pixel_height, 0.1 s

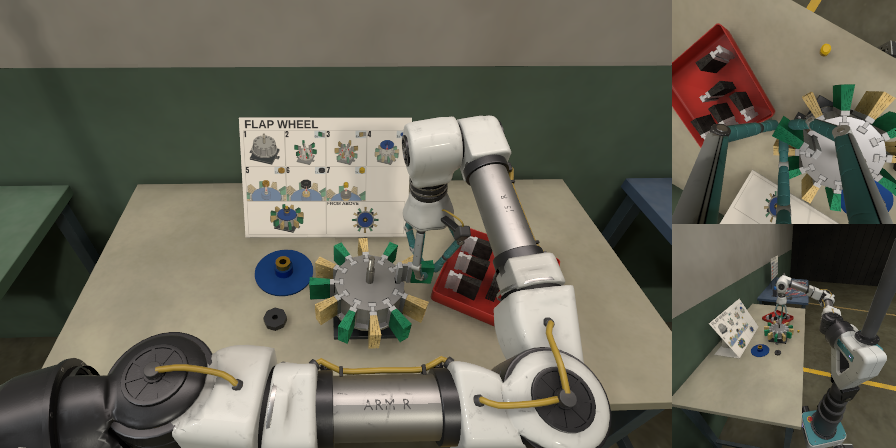R 187 614 512, 15 99 2, -99 15 -2, 17, tips 0 -16 200, 13 7 200, -13 7 200. Base. Camera 752, 1 69 72, 100 -1 0

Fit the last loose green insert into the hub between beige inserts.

R426268135500500500485t500506498i486494495m514494495 B500500500
